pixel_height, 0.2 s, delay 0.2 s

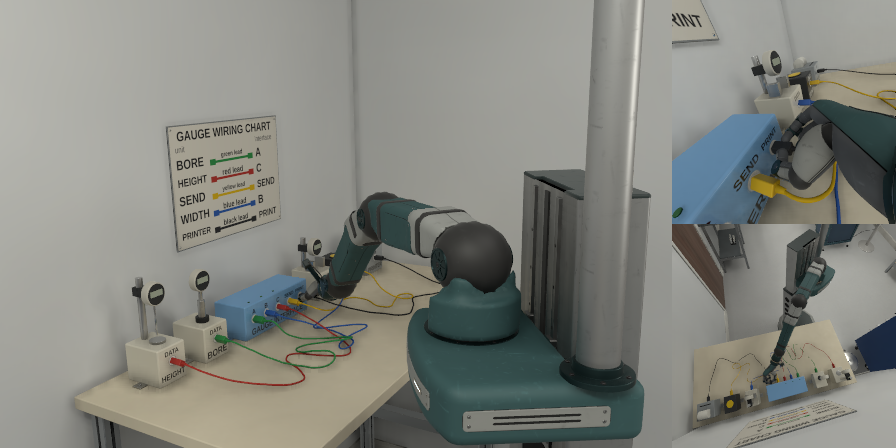R -108 578 1708, -73 54 42, 49 -3 87, 4, tips 15 33 107, 18 59 110, 6 46 62. Base. Camera 626, -1 22 98, 100 3 0

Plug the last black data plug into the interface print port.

R302296048500500500496t505523486i505476482m500500500
